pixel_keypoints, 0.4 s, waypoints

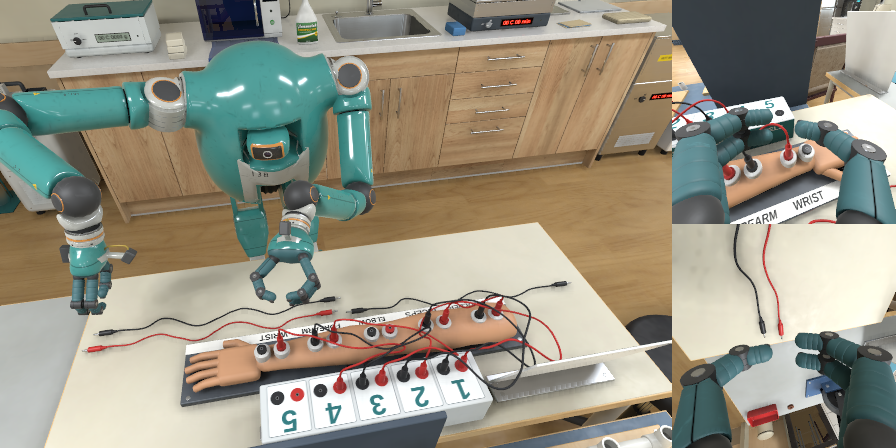R -474 159 808, -10 88 46, 15 47 -87, 22, tips 0 -20 129, 12 19 131, -12 19 131. L -100 143 731, -11 85 -51, -99 -3 16, 21, tips 0 19 129, 12 -19 130, -12 -19 130. Base. Camera 780, -1 -74 -67

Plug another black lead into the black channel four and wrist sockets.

R259567565267628555261645563t500500500i500500500m500501499 L466486468444578522465582501t500501499i500500500m500499500 B500500500
